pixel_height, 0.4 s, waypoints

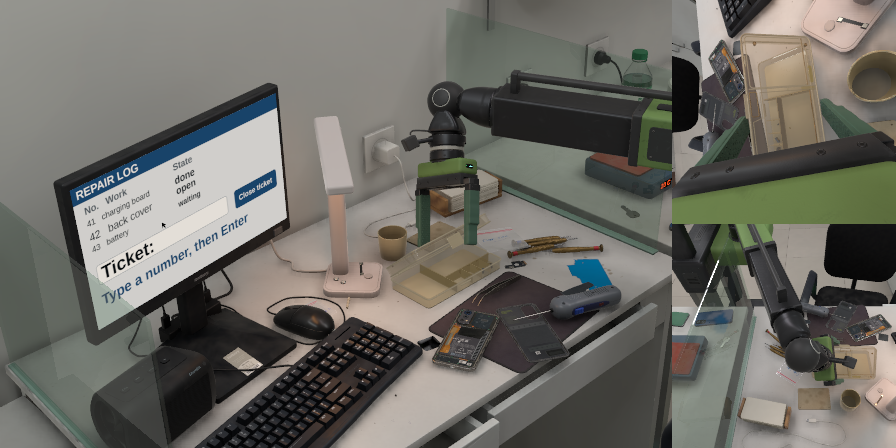R 151 944 1593, -6 82 -56, -66 39 64, 107. Camera 1010, -3 49 87, 100 5 0

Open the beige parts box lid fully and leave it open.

R442232076518507552499
